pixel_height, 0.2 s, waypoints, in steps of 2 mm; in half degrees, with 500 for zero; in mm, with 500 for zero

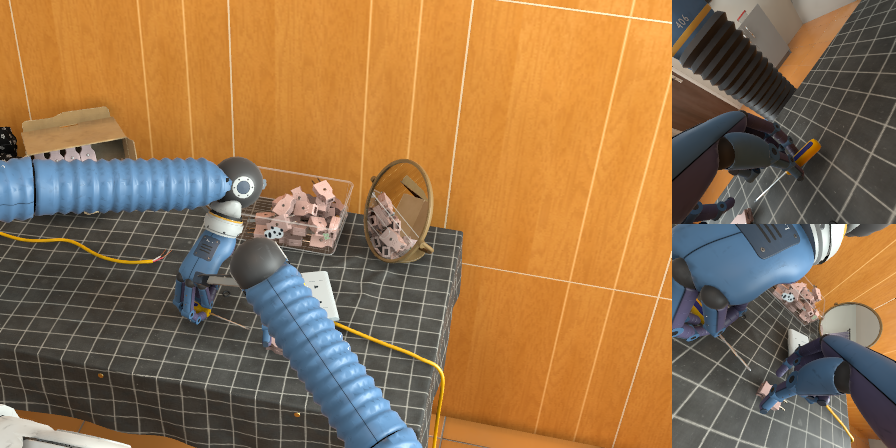R -67 1283 1277, -1 100 -5, 31 5 95, 21, tips 15 15 144, 17 70 143, 0 34 81, -10 31 71. L -193 1293 1335, -1 100 1, 48 -1 88, 11, tips 14 -28 145, 25 -55 143, 5 -52 142, -9 -36 58. Camera 1936, 2 64 77, 100 -3 0

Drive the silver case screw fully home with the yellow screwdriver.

R271328326500500500499t500501500i499498500m500501501r499500500 L200306321500500500489t503473497i496516492m500511494r500501500
